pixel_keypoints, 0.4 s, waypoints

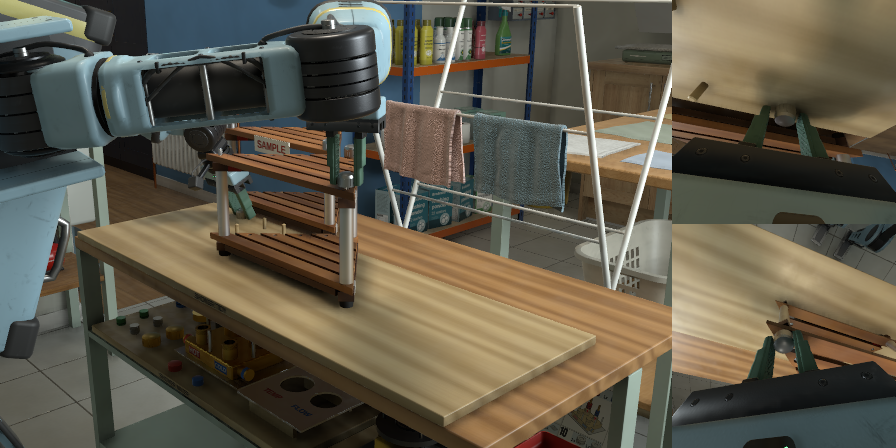R 16 -72 1214, 1 95 30, -96 -8 27, 26. L -204 -29 1749, 31 79 53, -67 -21 71, 38. Base. Camera 510, 0 -96 -29

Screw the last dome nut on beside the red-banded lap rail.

R509313501516431504503430498 L386411500404477492410480508 B500500500
